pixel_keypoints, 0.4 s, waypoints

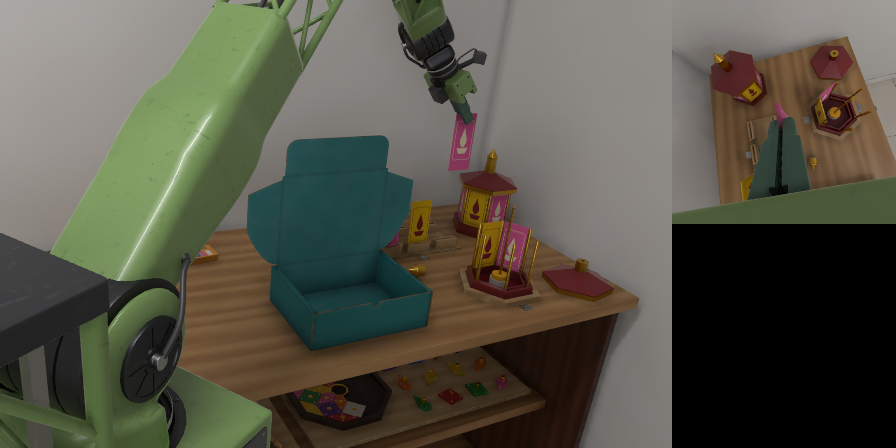R 296 -224 1458, 47 67 57, 45 37 -81, 2. Base. Camera 681, 9 -92 -39

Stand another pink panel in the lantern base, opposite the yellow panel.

R663323429679388431684390434 B500500500
